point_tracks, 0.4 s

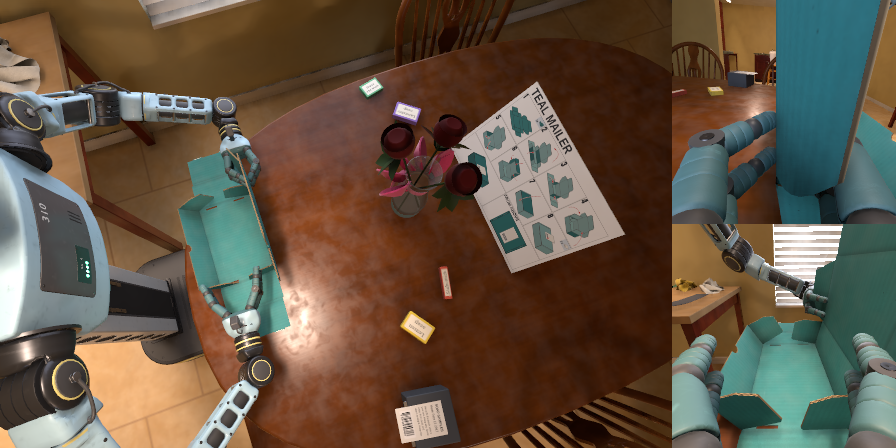R -254 143 927, -34 -88 34, 94 -32 10, 112, tips 19 -66 131, 19 67 131, -19 66 131, -19 -66 131. L -243 -116 1026, 35 91 -24, -93 31 -17, 0, tips 19 2 128, 19 -12 129, -19 -12 129, -19 1 128. Base. Camera 1825, 1 -27 -96
0: (243.7, 328.9, 0.886)
1: (205.0, 290.4, 0.921)
2: (257.1, 272.2, 0.934)
3: (0.019, -0.066, 0.131)
4: (0.019, 0.067, 0.131)
5: (-0.019, 0.066, 0.131)
6: (-0.019, -0.066, 0.131)
10: (232.8, 142.3, 1.055)
11: (241.6, 181.3, 1.024)
12: (248.8, 179.1, 1.027)
13: (0.019, 0.002, 0.128)
14: (0.019, -0.012, 0.129)
15: (-0.019, -0.012, 0.129)
16: (-0.019, 0.001, 0.128)
base: (0.000, 0.000, 0.000)

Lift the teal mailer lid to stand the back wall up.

0: (240.4, 315.2, 0.914)
1: (203.0, 278.3, 0.948)
2: (253.7, 260.9, 0.961)
3: (0.019, -0.067, 0.131)
4: (0.019, 0.066, 0.131)
10: (232.8, 142.8, 1.057)
11: (241.6, 181.6, 1.026)
12: (248.8, 179.5, 1.030)
13: (0.019, -0.007, 0.124)
14: (0.019, 0.010, 0.117)
15: (-0.019, 0.012, 0.116)
16: (-0.019, -0.022, 0.113)
